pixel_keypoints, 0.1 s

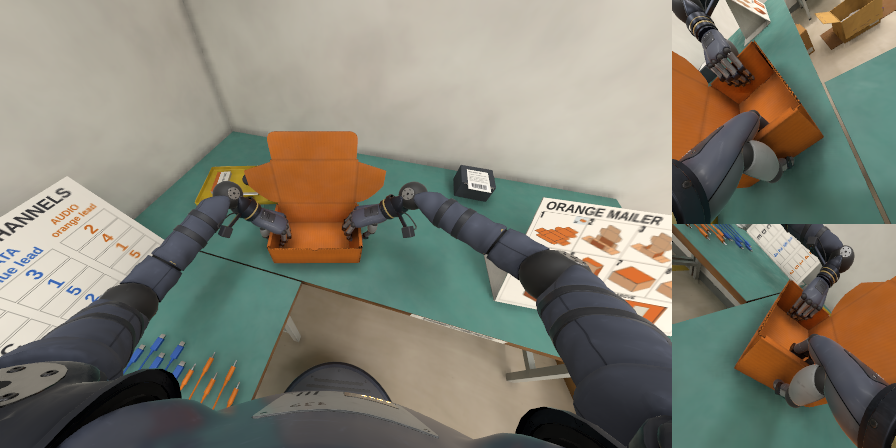R 68 43 716, -15 60 79, -99 -12 -9, 18, tips 16 35 123, 21 67 125, 4 68 125, -13 69 121, -28 68 109. L -187 63 732, -3 63 78, -100 -5 0, 3, tips 14 -34 124, 19 -53 125, 3 -52 125, -12 -52 121, -27 -51 109. Base. Head 5 52. Camera 631, 0 -62 -78

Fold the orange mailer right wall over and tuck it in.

R531483502525520500517519502t504527488i500481495m501489497r500495499l501499500 L435493503440528502444528502t500467484i501517492m501507496r500504499l501501500 B500500500
